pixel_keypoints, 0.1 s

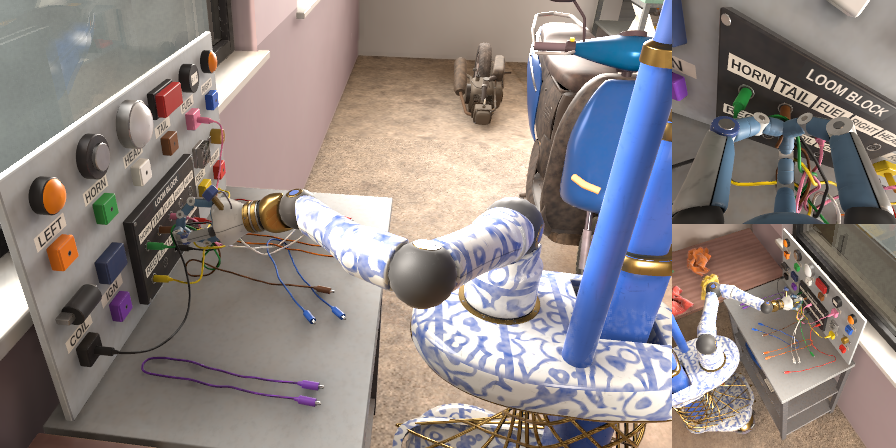R -308 11 1136, -96 15 23, 15 -44 88, 0, tips 0 -7 133, 5 3 132, -7 7 133. Base. Camera 742, 1 -86 -51

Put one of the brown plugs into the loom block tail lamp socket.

R399494499338513494345502504t500517487i482489482m522485480 B500500500
